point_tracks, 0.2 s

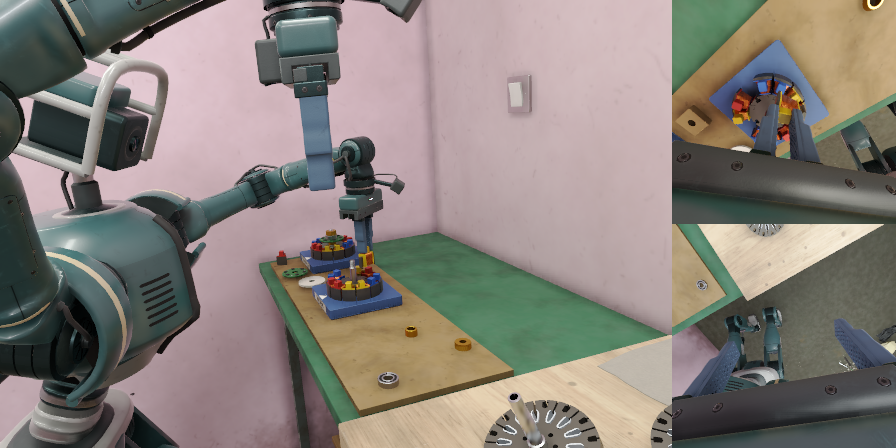R -14 -53 470, 10 97 23, 3 23 -97, 110. L 64 49 1131, 9 97 23, -55 24 -80, 14. Base. Camera 465, -10 -97 -23
0: (305.6, 27.6, 0.442)
1: (319.7, 158.1, 0.533)
2: (320.3, 175.1, 0.407)
10: (359.5, 191.8, 1.103)
11: (360.1, 247.2, 1.117)
12: (367.9, 243.0, 1.144)
base: (0.000, 0.000, 0.000)

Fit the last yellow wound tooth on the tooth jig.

0: (305.8, 27.6, 0.442)
1: (319.9, 158.2, 0.533)
2: (320.6, 175.2, 0.406)
10: (353.6, 185.0, 1.122)
11: (356.6, 238.8, 1.141)
12: (359.8, 236.4, 1.158)
